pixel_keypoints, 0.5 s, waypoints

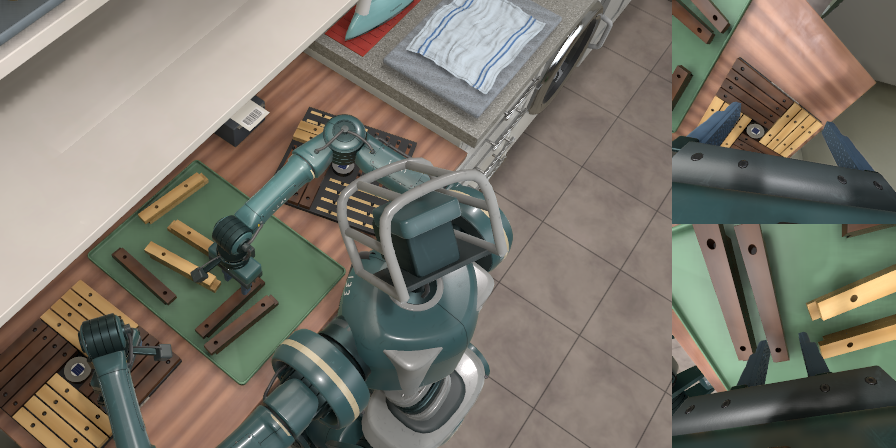R -215 127 1637, -6 51 86, -77 -57 28, 40. L -382 284 1367, -6 51 86, -18 84 -52, 110. Base. Camera 2399, 6 -51 -86

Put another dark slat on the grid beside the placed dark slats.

R388574489401624489382598489 L279695500279782500302682500 B500500500
